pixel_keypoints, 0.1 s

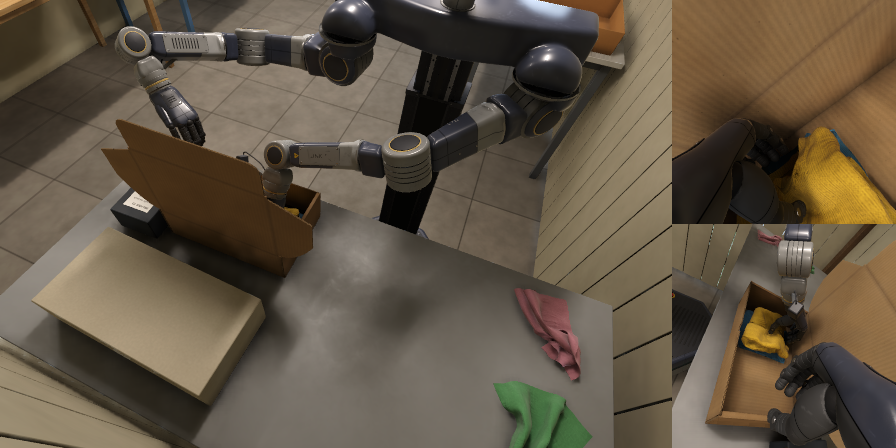R -367 -218 958, -3 59 81, 73 57 -39, 22, tips 15 28 124, 21 66 125, 4 65 125, -12 66 121, -27 68 109. L -190 32 985, -3 55 84, 41 -76 51, 56, tips 14 -11 124, 21 -83 125, 4 -83 125, -12 -83 122, -27 -85 110. Base. Camera 1642, 4 -59 -81

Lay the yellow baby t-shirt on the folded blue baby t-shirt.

R343314500352368500361379500t500499500i500500500m500500500l500500500 L423485516435513507424537515t505476498i500500500r500500500l500500500 B500500500
